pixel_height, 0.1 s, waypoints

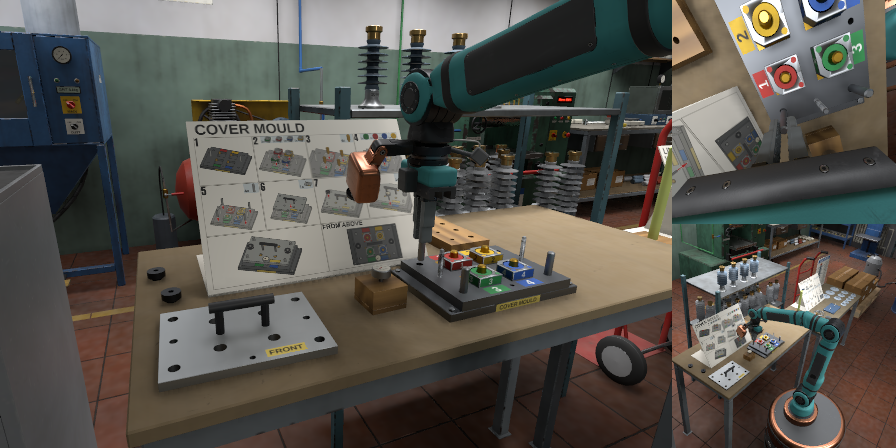R 151 230 681, 0 100 0, 27 0 -96, 11. Base. Camera 315, 0 30 95, 100 -1 0

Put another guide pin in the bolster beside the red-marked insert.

R421238077500500500489 B500500500
